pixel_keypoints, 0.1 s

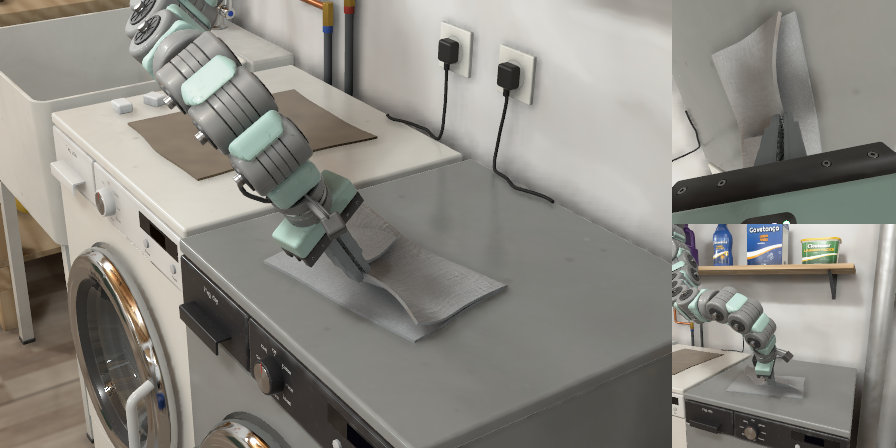R 27 59 1418, 41 56 72, -60 76 -25, 4. Base. Camera 749, 0 -89 -45

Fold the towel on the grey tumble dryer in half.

R479507504523570504511595503 B500500500
